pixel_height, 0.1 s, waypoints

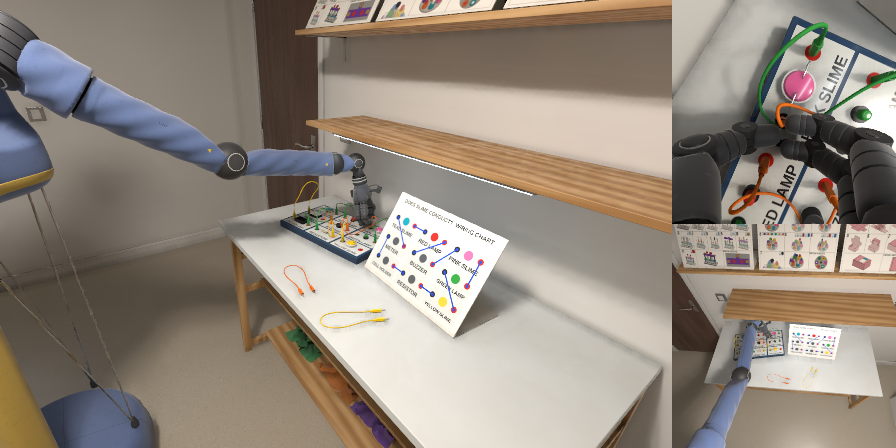R 148 638 1372, 24 96 -11, -42 1 -91, 0, tips 0 -15 159, 15 10 157, -15 7 158. Base. Camera 691, 1 42 91, 100 -1 0

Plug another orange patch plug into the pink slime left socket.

R368223049499500500499t500500498i500503502m500506501 B500500500
